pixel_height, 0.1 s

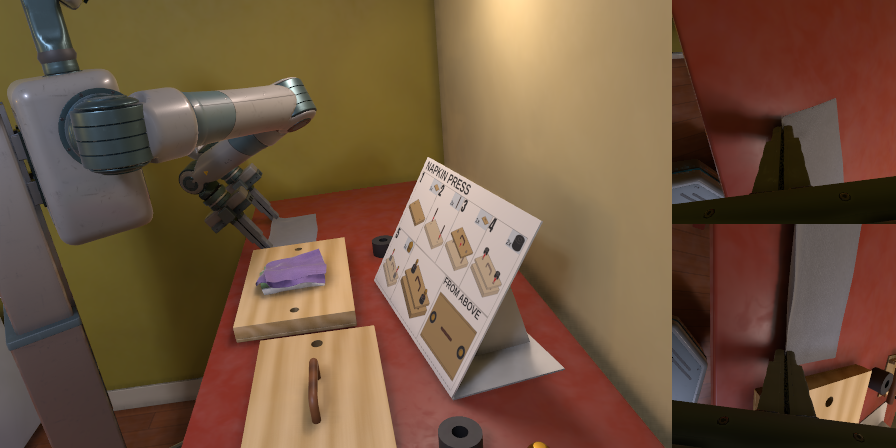R -264 543 1290, 54 84 2, 84 -54 -1, 2. L -271 544 1528, 54 84 2, 84 -54 3, 2. Base. Camera 565, -5 36 93, 99 14 0

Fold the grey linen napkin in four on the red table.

R265246022500500499512 L272215023499500500512 B500500500
